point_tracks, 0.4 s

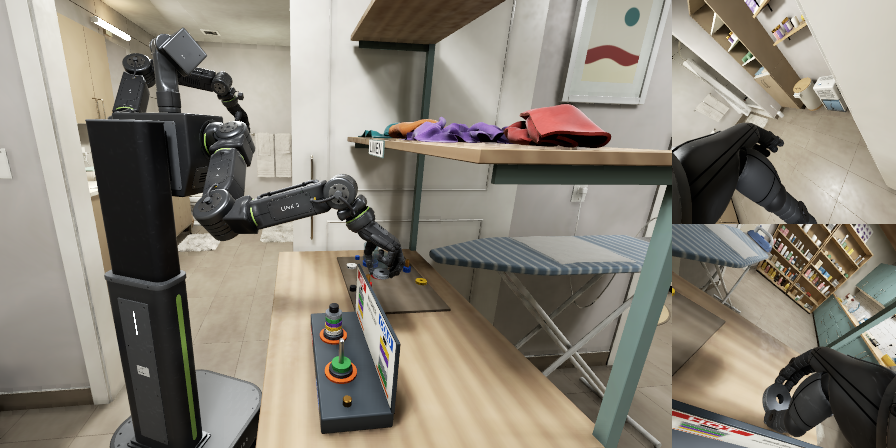R 104 104 720, -3 96 27, 99 6 -14, 29, tips 13 16 104, 20 57 105, 5 58 105, -9 34 48, -18 34 44. L -406 -400 1393, -2 96 27, -31 25 -92, 81, tips 13 10 103, 18 -89 104, 3 -90 105, -11 -90 102, -24 -88 86. Base. Camera 493, 2 -96 -27
0: (385.3, 217.6, 0.687)
1: (370.6, 268.8, 0.723)
2: (392.7, 270.7, 0.717)
3: (0.013, 0.016, 0.104)
4: (0.020, 0.057, 0.105)
5: (0.005, 0.058, 0.105)
6: (-0.009, 0.034, 0.048)
7: (-0.018, 0.034, 0.044)
10: (239.1, 100.3, 1.361)
11: (233.7, 129.8, 1.347)
12: (247.2, 130.2, 1.439)
13: (0.013, 0.010, 0.103)
14: (0.018, -0.089, 0.104)
15: (0.003, -0.090, 0.105)
16: (-0.011, -0.090, 0.102)
17: (-0.024, -0.088, 0.086)
base: (0.000, 0.000, 0.000)

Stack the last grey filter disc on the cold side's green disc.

0: (358.9, 233.3, 0.595)
1: (347.3, 291.6, 0.630)
2: (365.0, 293.3, 0.625)
3: (0.014, 0.039, 0.098)
4: (0.019, 0.046, 0.102)
5: (0.005, 0.047, 0.101)
6: (-0.009, 0.035, 0.047)
7: (-0.018, 0.035, 0.043)
10: (239.1, 100.3, 1.360)
11: (233.7, 129.8, 1.346)
12: (247.1, 130.1, 1.439)
